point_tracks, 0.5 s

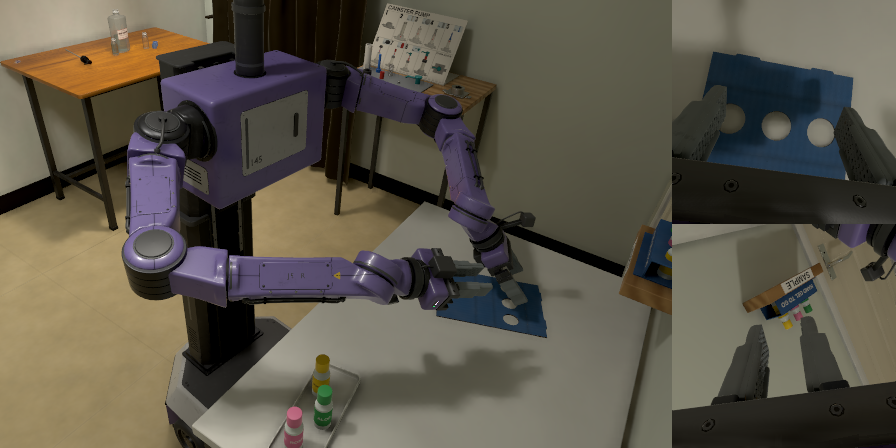R 250 98 906, 91 6 40, -21 -78 59, 30. L 397 129 1132, 57 74 36, -20 55 -81, 94. Base. Camera 792, 7 -82 -57
0: (419.2, 277.6, 0.858)
1: (482.6, 290.7, 0.892)
2: (472.0, 266.7, 0.921)
10: (490.4, 242.4, 1.089)
11: (518.1, 299.4, 1.086)
12: (514.0, 265.8, 1.178)
base: (0.000, 0.000, 0.000)

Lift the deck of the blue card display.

0: (411.7, 289.8, 0.911)
1: (460.8, 278.1, 0.976)
2: (459.0, 254.1, 0.959)
10: (490.4, 242.4, 1.089)
11: (518.1, 299.4, 1.086)
12: (514.0, 265.9, 1.178)
